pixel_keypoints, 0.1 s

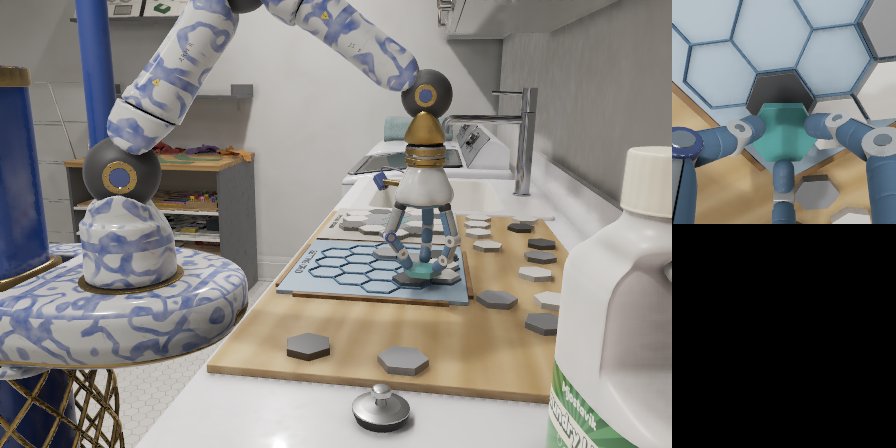R 136 56 877, 1 97 24, 97 -7 22, 36, tips 0 -25 146, 23 13 146, -24 13 146. Base. Camera 328, 0 -97 -24

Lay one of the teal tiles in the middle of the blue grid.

R570432551555541551579538549t500519491i475486486m525486486 B500500500
